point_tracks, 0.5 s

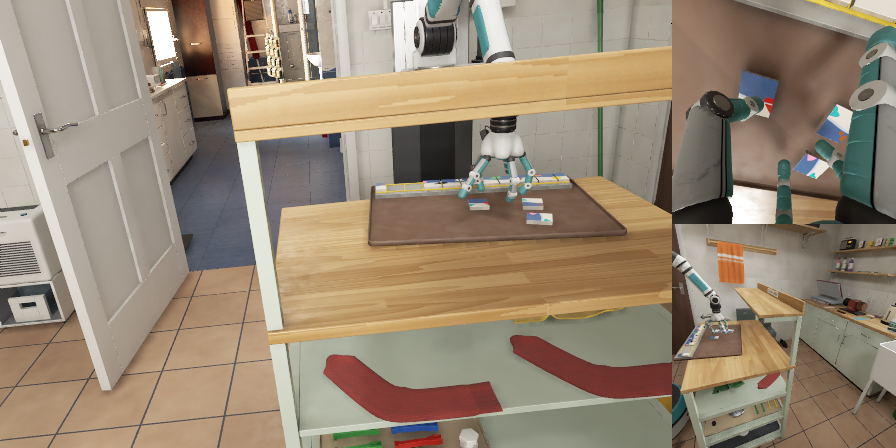R 406 -84 1265, 8 92 38, 70 22 -67, 85, tips 0 -51 146, 113 -37 129, 30 41 147, -29 41 147, -113 -36 129. Base. Camera 496, -9 -92 -38
0: (501.2, 141.3, 1.219)
1: (480.0, 185.3, 1.300)
2: (519.1, 192.7, 1.229)
3: (0.000, -0.051, 0.146)
4: (0.113, -0.037, 0.129)
5: (0.030, 0.041, 0.147)
6: (-0.029, 0.041, 0.147)
7: (-0.113, -0.036, 0.129)
base: (0.000, 0.000, 0.000)

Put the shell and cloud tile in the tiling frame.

0: (540.9, 153.9, 1.146)
1: (513.7, 202.7, 1.211)
2: (562.1, 205.2, 1.171)
4: (0.113, -0.036, 0.129)
5: (0.029, 0.041, 0.147)
7: (-0.112, -0.036, 0.129)
